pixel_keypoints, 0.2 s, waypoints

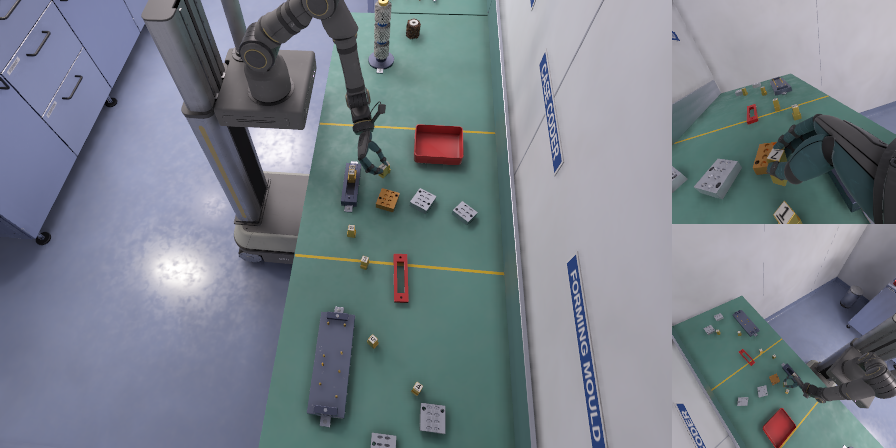R 136 -169 1299, 71 68 20, -62 73 -27, 13, tips 13 27 105, 20 53 105, 5 53 105. Base. Camera 1142, -6 -48 -87

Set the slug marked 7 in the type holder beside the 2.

R515366504540412497534419501t501516495i499493498m499492496 B500500500
